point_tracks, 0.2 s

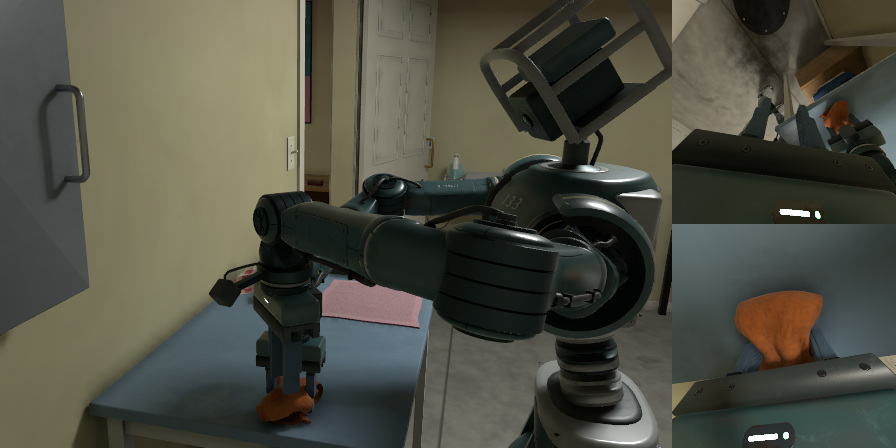R -77 309 994, -2 97 24, 98 6 -18, 55. L -66 195 737, -3 97 25, -44 -24 86, 36. Base. Camera 561, 2 -97 -25
0: (290.2, 337.3, 0.965)
1: (269.7, 398.5, 1.001)
2: (311.4, 403.5, 0.987)
10: (284.0, 286.5, 0.707)
11: (275.7, 364.4, 0.761)
12: (291.7, 384.5, 0.713)
base: (0.000, 0.000, 0.000)

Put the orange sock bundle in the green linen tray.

0: (290.2, 337.4, 0.965)
1: (271.8, 398.8, 1.000)
2: (309.1, 403.4, 0.988)
